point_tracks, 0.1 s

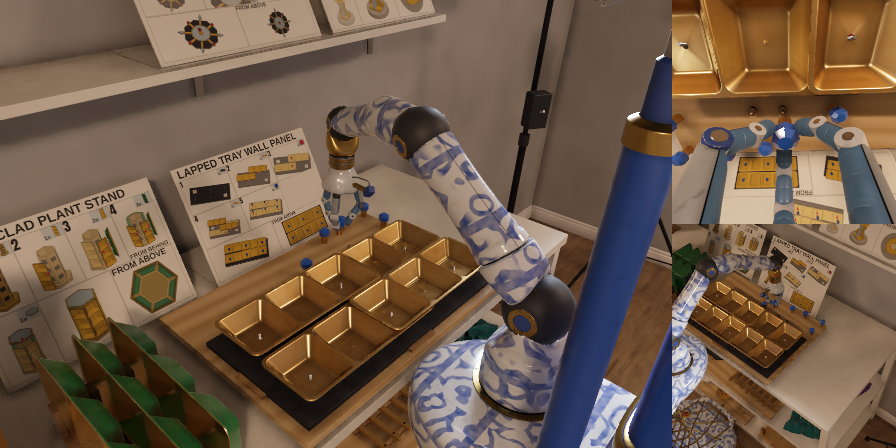R 9 -7 1346, -2 86 51, -97 11 -23, 24, tips 0 -19 146, 19 11 146, -17 10 146. Base. Camera 810, 1 -87 -50
0: (340.2, 175.6, 1.286)
1: (347.5, 219.1, 1.351)
2: (329.9, 221.0, 1.341)
3: (0.000, -0.019, 0.146)
4: (0.019, 0.011, 0.146)
5: (-0.017, 0.010, 0.146)
base: (0.000, 0.000, 0.000)

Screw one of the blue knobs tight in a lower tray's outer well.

0: (336.1, 186.7, 1.234)
1: (340.2, 230.7, 1.301)
2: (330.5, 234.6, 1.285)
3: (0.000, -0.006, 0.140)
4: (0.002, 0.001, 0.137)
5: (-0.002, 0.001, 0.138)
